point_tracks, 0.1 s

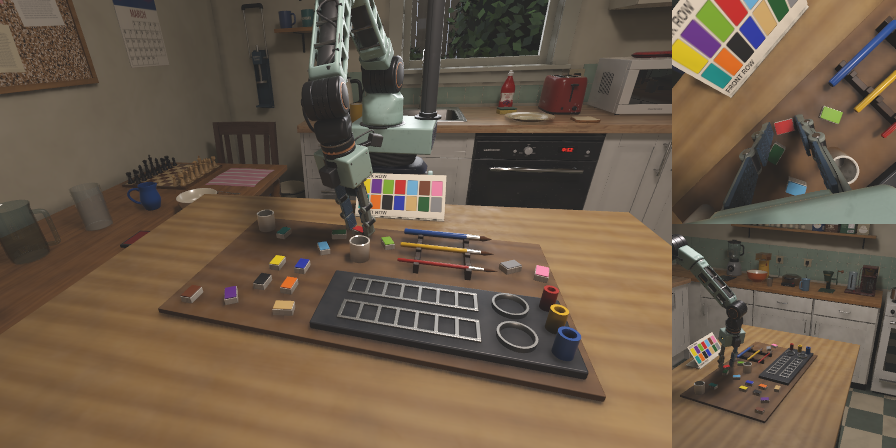R 51 -2 758, 24 76 61, 69 30 -65, 42. Base. Camera 383, -4 -89 -45
0: (345.8, 176.5, 0.685)
1: (347.9, 218.0, 0.778)
2: (368.4, 226.4, 0.738)
base: (0.000, 0.000, 0.000)

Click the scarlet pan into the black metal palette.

0: (345.8, 176.5, 0.685)
1: (354.3, 220.7, 0.765)
2: (361.5, 223.6, 0.751)
